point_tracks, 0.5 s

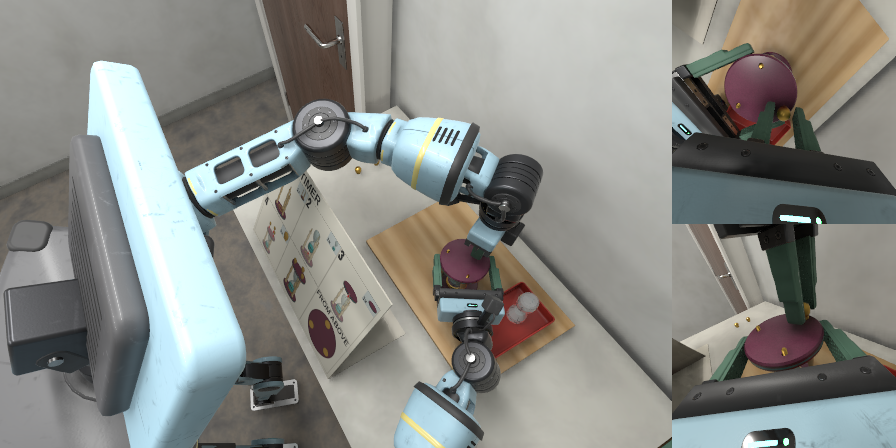R 256 76 798, 9 -79 60, 99 3 -12, 95. L 285 45 779, 9 50 86, 62 -71 34, 27. Base. Camera 886, -10 -49 -86
0: (469.5, 317.2, 0.726)
1: (433.7, 260.1, 0.805)
2: (492.6, 262.3, 0.792)
10: (497.0, 214.3, 0.676)
11: (486.7, 237.3, 0.787)
12: (474.9, 254.6, 0.772)
base: (0.000, 0.000, 0.000)

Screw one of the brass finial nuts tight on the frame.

0: (469.4, 317.3, 0.726)
1: (436.3, 260.4, 0.805)
2: (489.8, 262.3, 0.793)
10: (497.2, 214.9, 0.675)
11: (473.9, 236.7, 0.790)
12: (488.4, 255.6, 0.768)
